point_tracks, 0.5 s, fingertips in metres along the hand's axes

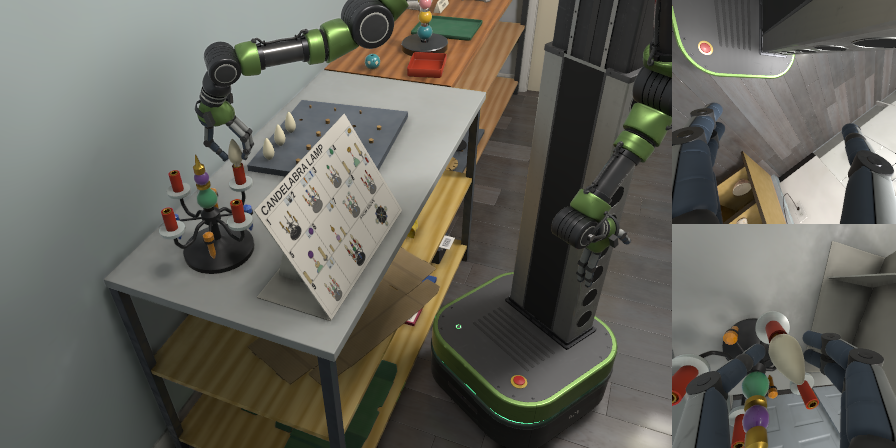R -250 -174 1527, 30 78 55, 93 -11 -36, 41, tips 0 -30 146, 12 29 146, -12 29 147. L 666 88 1535, 40 57 72, 75 -66 11, 126, tips 0 75 145, 12 -74 147, -12 -74 147. Base. Camera 1810, -7 -78 -62
0: (213.3, 109.4, 1.461)
1: (222.7, 154.2, 1.538)
2: (244.4, 150.4, 1.516)
3 thumb: (0.000, -0.030, 0.146)
4 index: (0.012, 0.029, 0.146)
5 middle: (-0.012, 0.029, 0.147)
10: (600.1, 231.7, 1.448)
11: (624.9, 239.2, 1.542)
12: (583.6, 278.5, 1.527)
13 thumb: (0.000, 0.075, 0.145)
14 index: (0.012, -0.074, 0.147)
15 middle: (-0.012, -0.074, 0.147)
base: (0.000, 0.000, 0.000)

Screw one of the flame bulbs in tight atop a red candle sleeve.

0: (212.2, 111.2, 1.454)
1: (221.3, 156.1, 1.531)
2: (244.4, 148.5, 1.523)
3 thumb: (0.000, -0.030, 0.145)
5 middle: (-0.012, 0.029, 0.146)
10: (600.1, 231.7, 1.448)
11: (625.0, 239.2, 1.542)
12: (583.6, 278.5, 1.527)
